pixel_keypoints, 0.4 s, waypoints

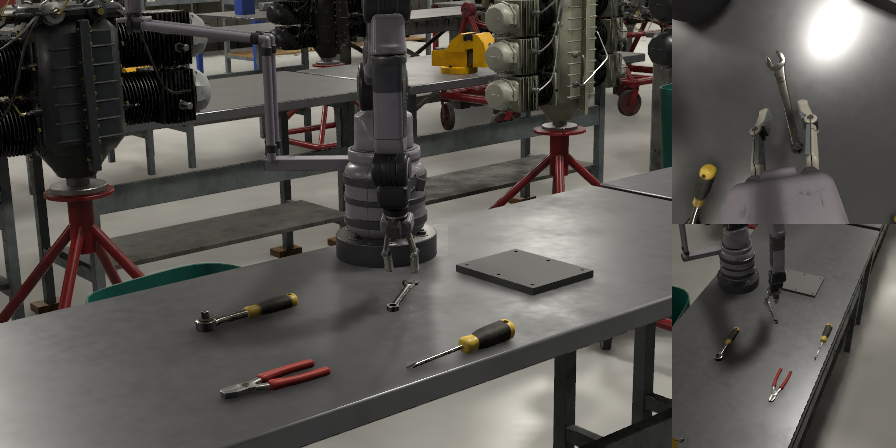R 116 70 1990, 12 81 57, 96 4 -26, 34. Camera 1502, -3 -97 -25

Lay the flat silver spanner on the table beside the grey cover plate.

R557515504550593505579595504
